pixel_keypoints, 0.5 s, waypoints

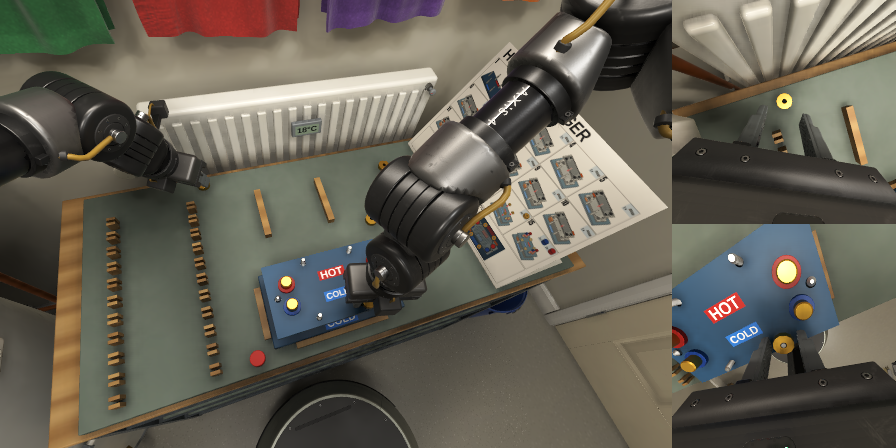R 59 131 551, -11 47 87, 99 -2 14, 36. L -294 -93 646, -3 9 100, 97 23 0, 46. Base. Camera 638, 12 -47 -87

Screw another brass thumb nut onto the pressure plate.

R550577500527611505538611495 L324405500 B500500500
